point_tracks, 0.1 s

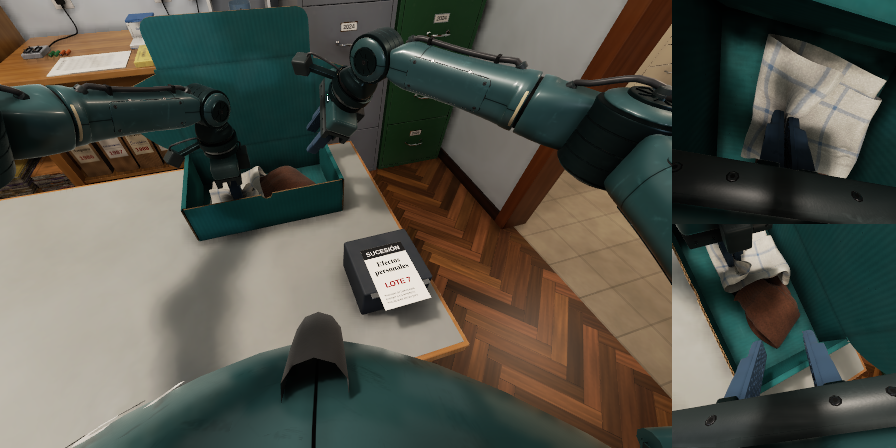R -44 -173 582, -49 31 81, -4 -94 33, 40. L -219 -66 654, 0 64 77, -28 -74 61, 3. Base. Head -3 49. Camera 489, 0 -66 -75
0: (343.8, 96.3, 0.484)
1: (312.8, 149.1, 0.572)
2: (312.4, 123.5, 0.592)
10: (220.7, 148.8, 0.561)
11: (236.5, 190.1, 0.661)
12: (237.3, 197.2, 0.647)
base: (0.000, 0.000, 0.000)
head: (-0.050, 0.849)

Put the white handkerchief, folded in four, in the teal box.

0: (343.9, 96.2, 0.484)
1: (312.9, 149.1, 0.572)
2: (312.5, 123.4, 0.592)
10: (218.1, 143.6, 0.545)
11: (234.7, 187.3, 0.644)
12: (235.4, 194.7, 0.628)
